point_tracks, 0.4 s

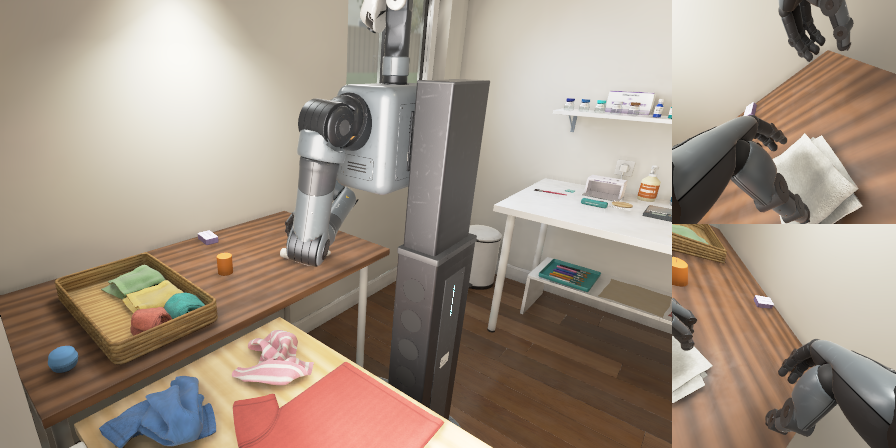R -88 -91 1605, 5 94 34, -96 -5 28, 50, tips 17 14 124, 27 80 125, 6 80 125, -16 80 121. L -100 35 1446, -2 93 35, 83 21 -51, 86, tips 17 5 124, 28 -98 125, 6 -98 125, -17 -98 121. Base. Camera 1378, 2 -93 -36
0: (309.9, 168.5, 1.564)
1: (320.6, 199.7, 1.595)
2: (303.5, 199.0, 1.614)
3: (0.017, 0.014, 0.124)
4: (0.027, 0.080, 0.125)
5: (0.006, 0.080, 0.125)
6: (-0.016, 0.080, 0.121)
10: (305.9, 199.9, 1.404)
11: (318.5, 236.6, 1.419)
12: (294.0, 229.7, 1.474)
13: (0.017, 0.005, 0.124)
14: (0.028, -0.098, 0.125)
15: (0.006, -0.098, 0.125)
16: (-0.017, -0.098, 0.121)
base: (0.000, 0.000, 0.000)

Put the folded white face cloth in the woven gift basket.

0: (310.0, 168.5, 1.564)
1: (320.7, 199.7, 1.595)
2: (303.5, 199.0, 1.614)
3: (0.017, 0.013, 0.124)
4: (0.026, 0.079, 0.125)
5: (0.006, 0.079, 0.125)
6: (-0.015, 0.079, 0.121)
10: (306.3, 208.5, 1.416)
11: (318.7, 244.8, 1.432)
12: (294.4, 237.5, 1.486)
13: (0.017, 0.004, 0.124)
14: (0.028, -0.097, 0.125)
15: (0.006, -0.098, 0.124)
